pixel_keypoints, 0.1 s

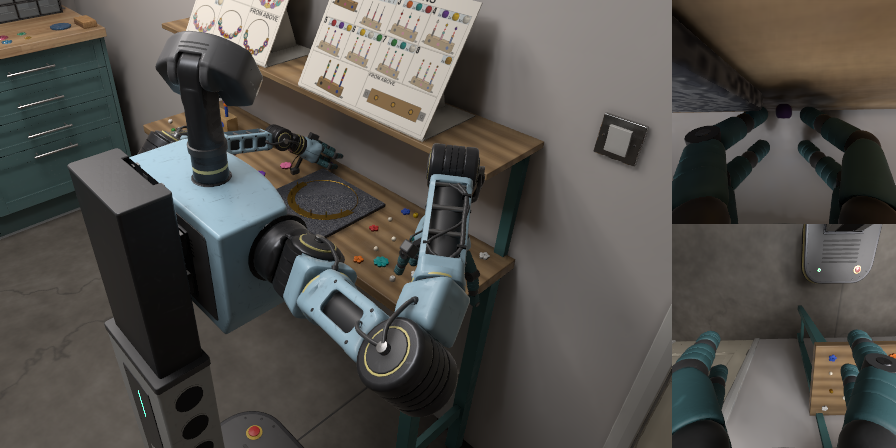R 166 98 953, -1 81 58, -66 -44 60, 112, tips 19 -66 131, 19 66 131, -19 66 131, -19 -66 131. L -10 -208 1796, 71 18 68, -53 -50 69, 28, tips 18 22 131, 19 -22 131, -19 -22 131, -19 22 131. Base. Camera 1706, 1 -81 -58

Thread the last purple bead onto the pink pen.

R607500500629618500569558500m500500500r500500500 L468384500493396499499404502t500498500i500503500m500502500r500498500
